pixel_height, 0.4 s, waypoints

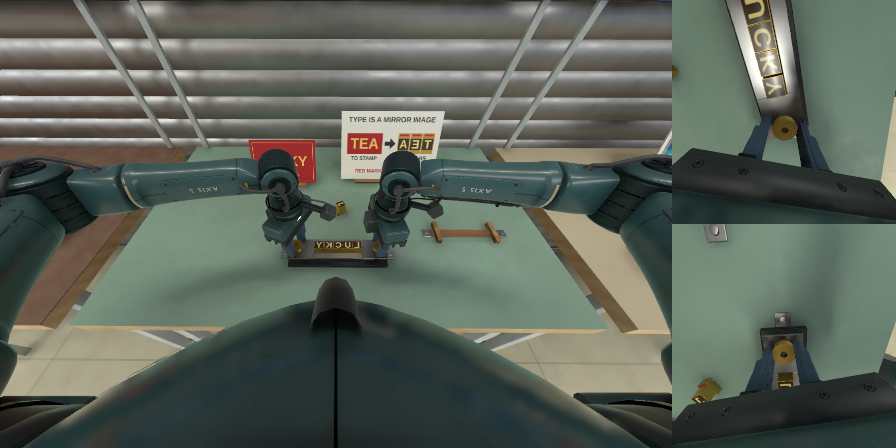R 102 441 296, -1 100 1, 17 1 -99, 27. L -95 442 299, 1 100 -1, -43 0 -90, 37. Base. Head 0 51. Camera 486, 0 77 63, 100 0 0

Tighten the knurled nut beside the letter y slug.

R379244045498603500492 L295244044500511500483 B500500500
